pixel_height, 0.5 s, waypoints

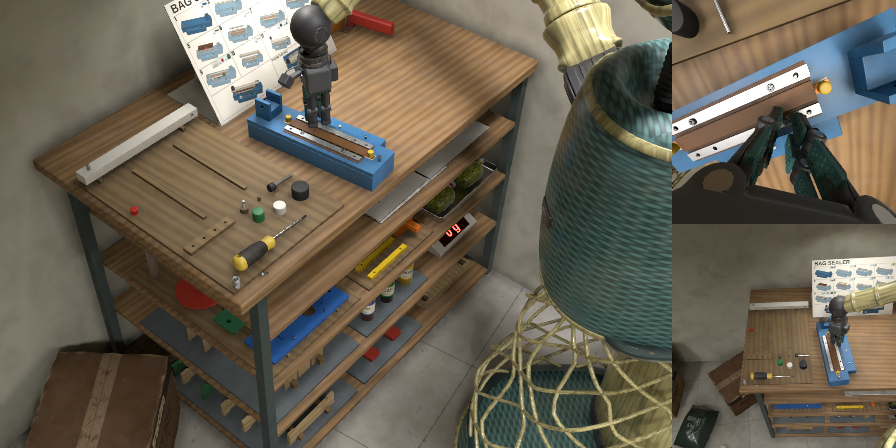R -36 1195 1563, 5 100 1, -28 0 96, 15. Base. Camera 1276, 0 70 71, 100 0 0

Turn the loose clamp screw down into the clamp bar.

R317114081500500500485
